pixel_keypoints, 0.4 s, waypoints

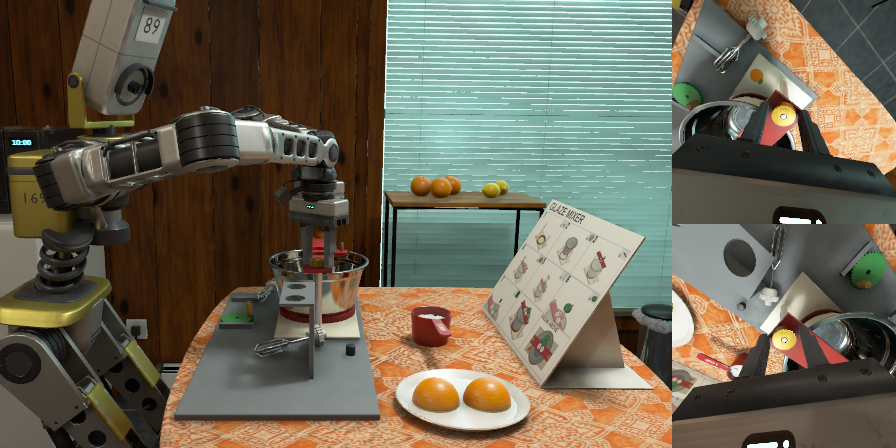R -35 69 1214, -1 98 19, -80 -12 59, 42. L -41 20 1482, -1 98 19, 88 -8 46, 42. Base. Camera 1227, 1 -98 -19

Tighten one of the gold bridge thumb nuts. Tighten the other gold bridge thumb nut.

R482460500497550522466553478 L482436500484507511479514490 B500500500
